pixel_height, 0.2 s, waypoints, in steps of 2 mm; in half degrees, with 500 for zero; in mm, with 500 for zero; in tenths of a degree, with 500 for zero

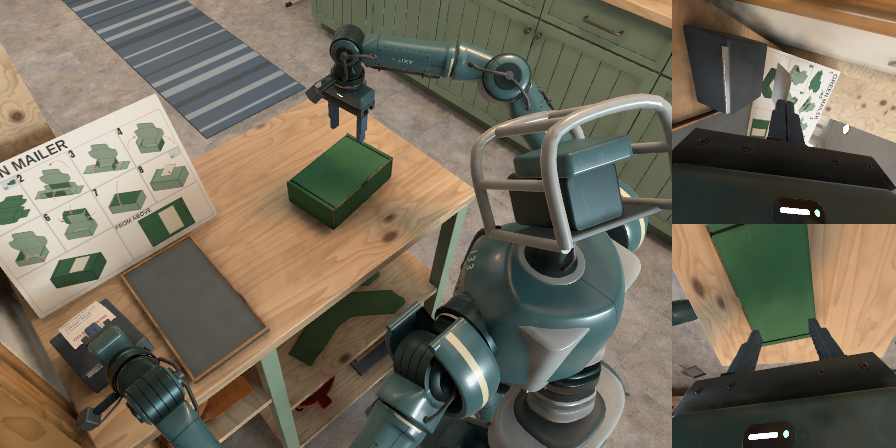R 12 749 887, 0 100 0, -76 0 65, 65. L -404 744 388, -71 33 62, -25 -94 21, 0. Base. Camera 1761, -1 77 63, 100 2 0

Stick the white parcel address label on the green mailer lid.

R347129506 L121309514497500497501 B500500500
